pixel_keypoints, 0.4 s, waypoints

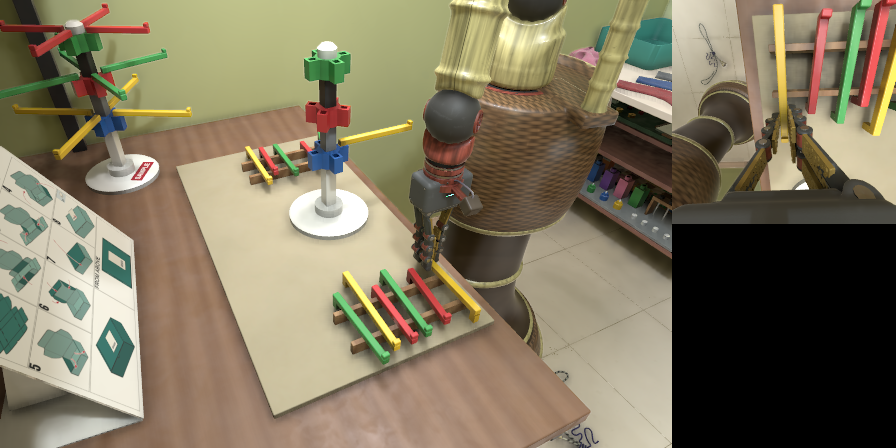R 173 57 855, 0 79 62, -90 27 -35, 11. Base. Camera 634, 0 -78 -62

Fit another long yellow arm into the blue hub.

R590428464586509465577515468 B500500500
